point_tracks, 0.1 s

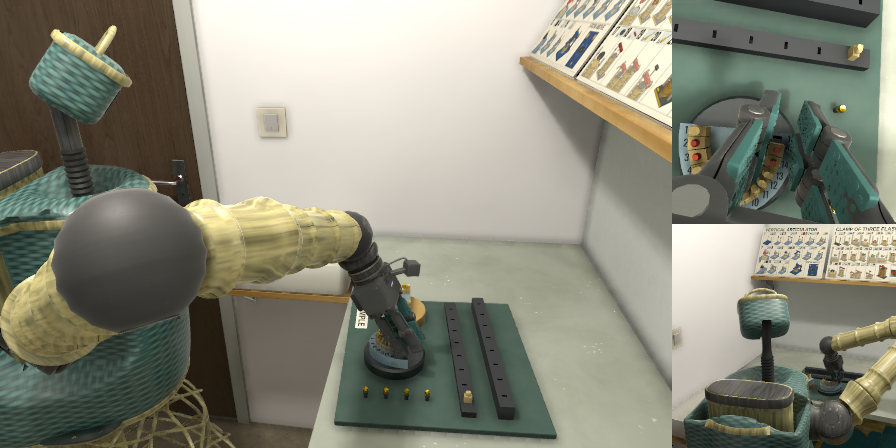R 132 214 895, 49 84 23, -27 40 -88, 19. Base. Camera 646, -4 -91 -40
0: (376.2, 286.8, 0.867)
1: (408.4, 333.3, 0.912)
2: (405.4, 346.2, 0.878)
base: (0.000, 0.000, 0.000)

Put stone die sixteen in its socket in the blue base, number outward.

0: (376.0, 285.3, 0.866)
1: (408.5, 330.7, 0.914)
2: (404.8, 346.2, 0.874)
